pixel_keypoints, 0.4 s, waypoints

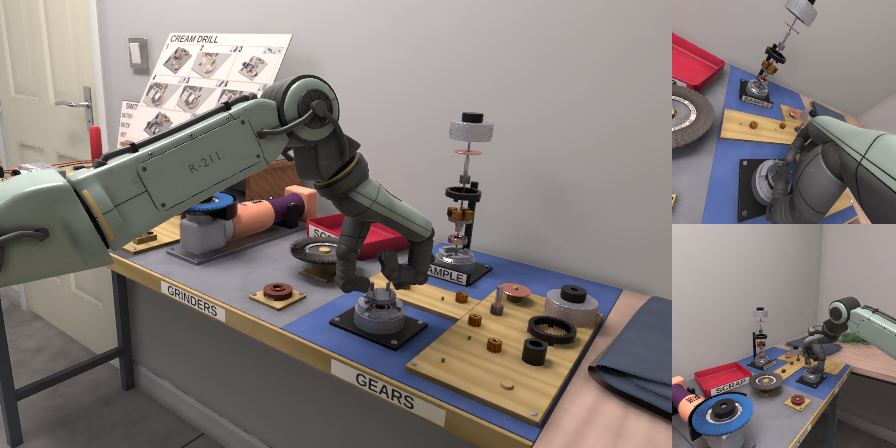R 60 88 673, -5 95 30, 95 -5 30, 17, tips 23 30 129, 23 81 131, 8 52 90, -13 49 79. Base. Camera 324, 5 -95 -30

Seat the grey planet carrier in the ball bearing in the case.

R551469502532602506556601496t500504498i501490498m500500499r500500499
